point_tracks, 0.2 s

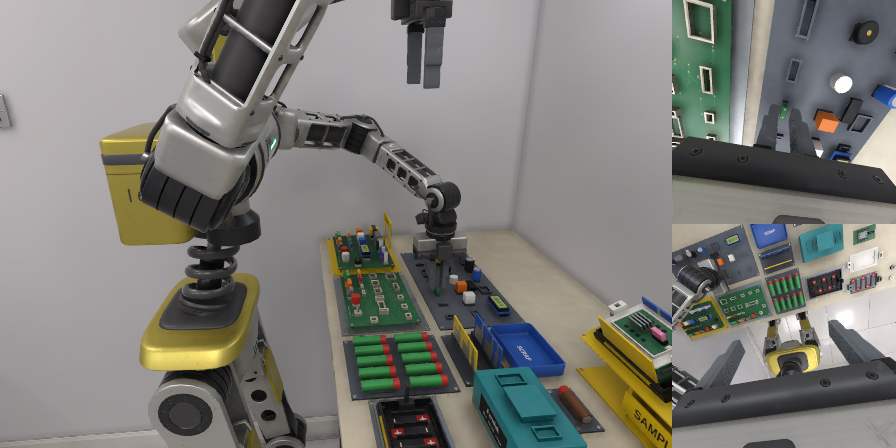R 124 -212 626, 3 93 35, 3 35 -93, 110. L 237 137 1013, 3 94 35, 100 -5 6, 15. Base. Camera 523, -3 -94 -35
0: (424.9, -17.7, 0.583)
1: (412.3, 74.8, 0.687)
2: (431.6, 78.3, 0.565)
10: (439.1, 234.1, 0.971)
11: (443.7, 281.2, 1.015)
12: (428.8, 282.2, 1.012)
base: (0.000, 0.000, 0.000)

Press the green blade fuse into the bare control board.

0: (425.0, -17.6, 0.583)
1: (412.4, 74.8, 0.687)
2: (431.7, 78.3, 0.565)
10: (438.4, 237.9, 0.974)
11: (443.1, 284.7, 1.017)
12: (428.3, 285.7, 1.015)
